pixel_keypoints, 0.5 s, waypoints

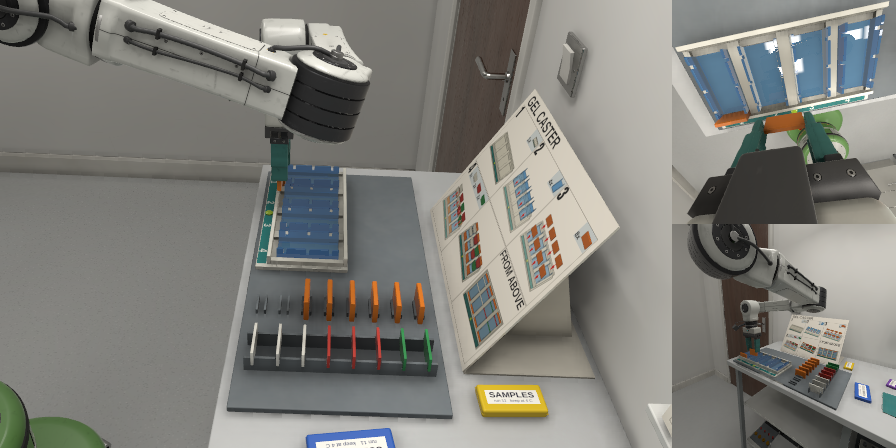R -100 -105 1201, -5 86 51, 0 51 -86, 55. Base. Camera 707, 5 -82 -57

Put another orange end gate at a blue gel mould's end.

R445320514446400511443425516 B500500500
